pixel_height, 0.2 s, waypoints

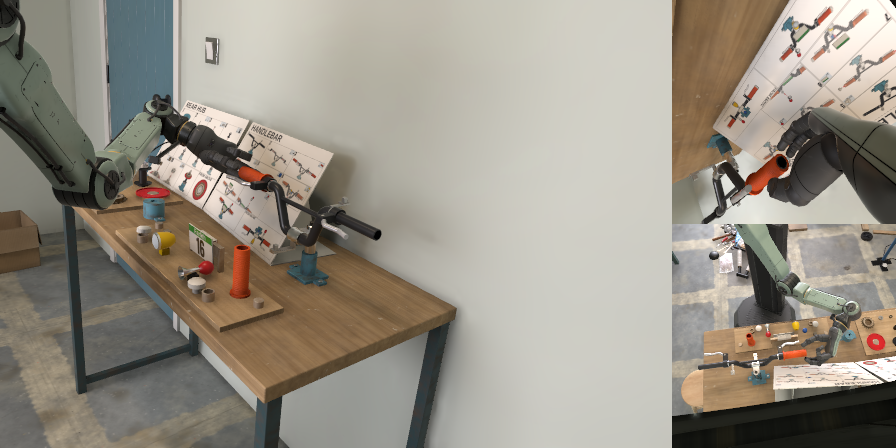R -196 305 1189, 74 7 -67, 56 49 67, 46, tips 20 24 148, 31 89 150, 8 89 150, -13 48 79. Base. Camera 498, 4 33 94, 99 -11 0

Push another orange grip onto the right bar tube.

R234163203509496506501t500500500i500500500m500500500r500500500 B500500500
